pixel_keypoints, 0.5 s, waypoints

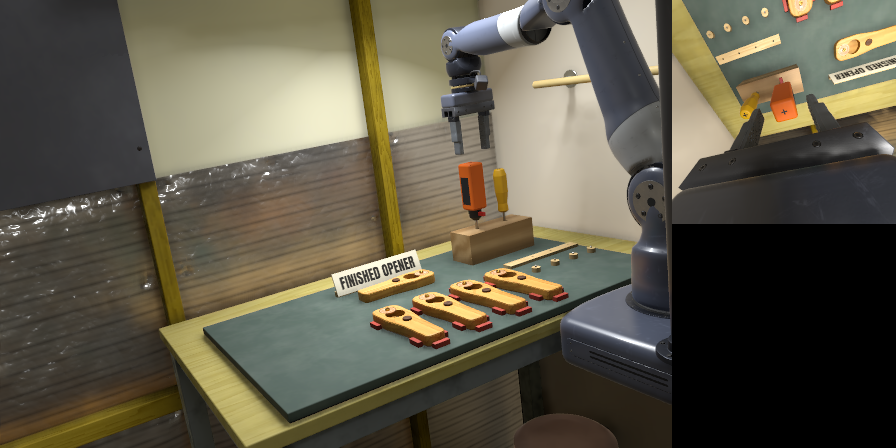R 304 -173 1357, 15 97 21, -88 23 -42, 64. Base. Camera 437, -15 -97 -20

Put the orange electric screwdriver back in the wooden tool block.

R639299454
